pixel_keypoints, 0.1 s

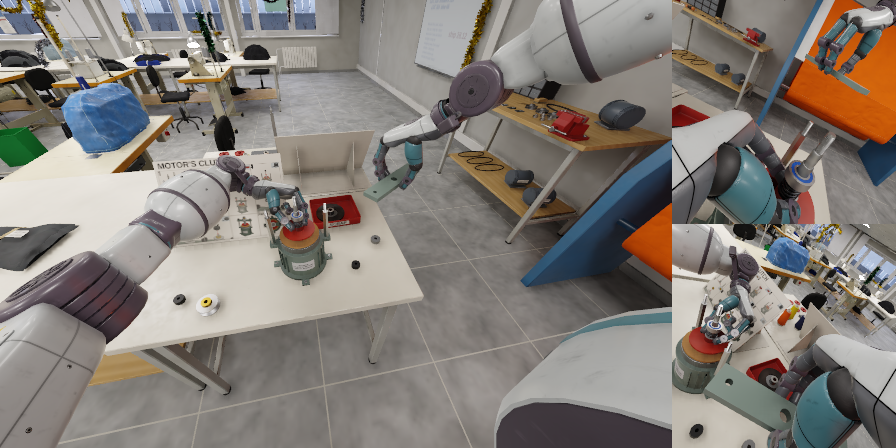R 150 -119 590, -2 73 69, -71 -49 50, 36, tips 21 29 153, 33 85 154, 9 86 154. L -115 -4 678, 45 88 -15, -83 35 -43, 11, tips 23 -36 153, 24 -77 155, 9 -56 79. Camera 631, 0 -73 -68

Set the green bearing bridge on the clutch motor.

R556359491555434498541424487t501521495i499487497m499489497 L444445498458498502464495495t500497500i500502499m500500500
